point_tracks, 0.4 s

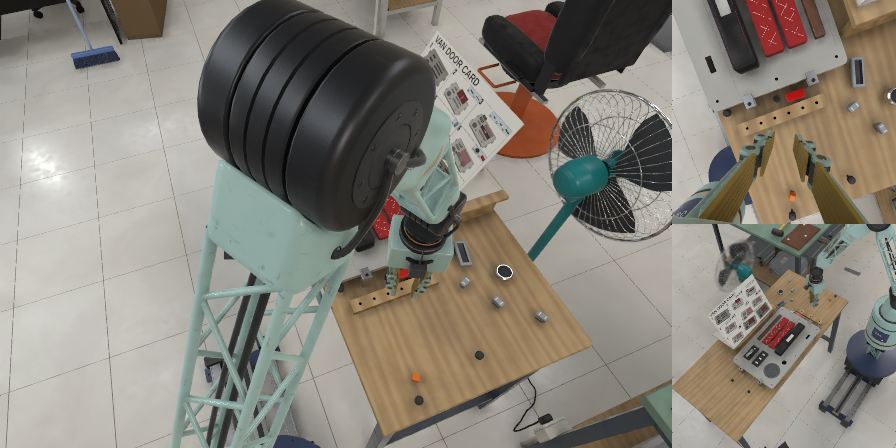R 164 151 1001, -1 55 84, 99 11 -7, 38. Base. Camera 1036, 0 -57 -82
0: (411.7, 262.4, 0.900)
1: (391.6, 284.6, 1.003)
2: (416.0, 287.5, 0.999)
base: (0.000, 0.000, 0.000)

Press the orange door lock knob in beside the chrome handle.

0: (424.4, 306.1, 0.844)
1: (402.2, 325.3, 0.946)
2: (428.0, 330.5, 0.939)
